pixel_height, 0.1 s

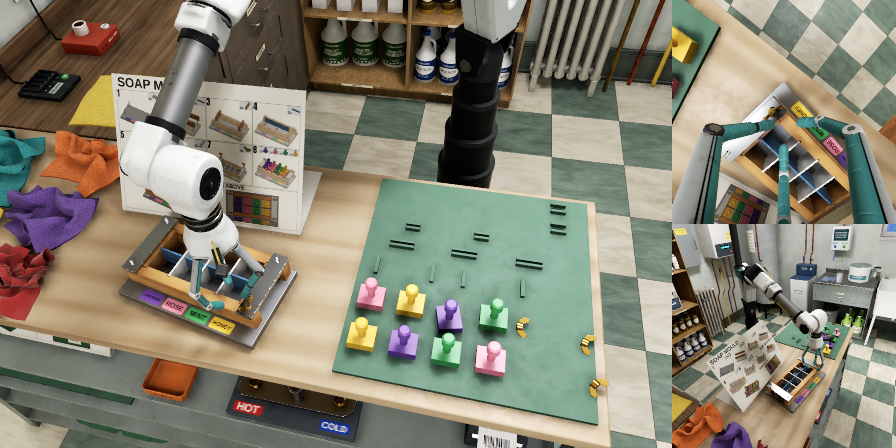R -240 826 544, 0 100 -1, -99 0 14, 40, tips 0 -23 198, 25 14 199, -25 14 199. Base. Camera 914, -5 76 64, 100 6 0

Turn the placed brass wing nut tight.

R236303088500500500503t500495501i500500500m500500500 B500500500
